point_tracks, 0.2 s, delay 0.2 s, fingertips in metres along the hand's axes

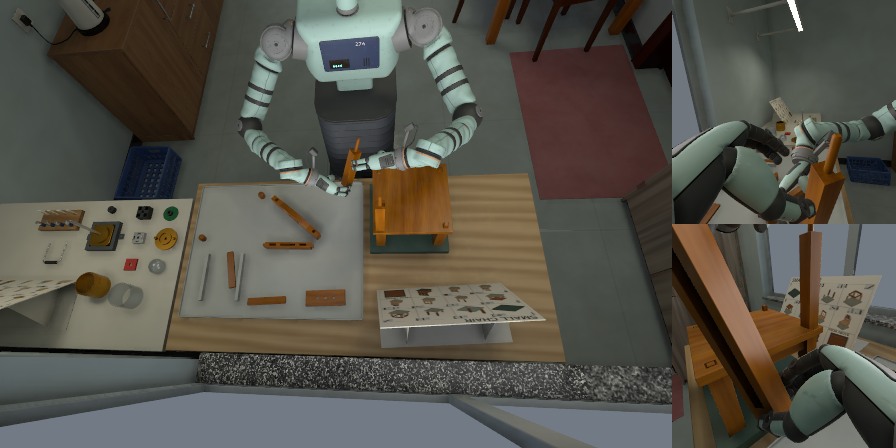R 37 -137 1187, 72 -15 68, 52 77 -38, 22, tips 13 16 104, 20 50 105, 3 50 105. L 82 -194 1035, -46 -19 87, 84 -40 36, 52, tips 12 -7 105, 17 -72 105, 3 -72 105. Base. Camera 2007, -12 -37 -92
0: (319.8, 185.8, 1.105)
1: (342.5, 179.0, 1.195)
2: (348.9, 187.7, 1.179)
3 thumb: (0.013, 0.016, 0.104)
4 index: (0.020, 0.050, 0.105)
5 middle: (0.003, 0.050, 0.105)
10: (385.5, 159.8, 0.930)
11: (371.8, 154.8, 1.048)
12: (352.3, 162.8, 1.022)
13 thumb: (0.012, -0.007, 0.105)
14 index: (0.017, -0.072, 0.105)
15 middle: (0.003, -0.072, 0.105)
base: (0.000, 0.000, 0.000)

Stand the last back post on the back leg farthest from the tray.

0: (319.8, 185.8, 1.105)
1: (343.7, 180.5, 1.192)
2: (347.7, 186.1, 1.182)
3 thumb: (0.018, 0.050, 0.092)
4 index: (0.017, 0.030, 0.096)
5 middle: (0.004, 0.040, 0.100)
10: (384.0, 157.8, 0.937)
11: (370.3, 153.6, 1.055)
12: (350.9, 161.2, 1.028)
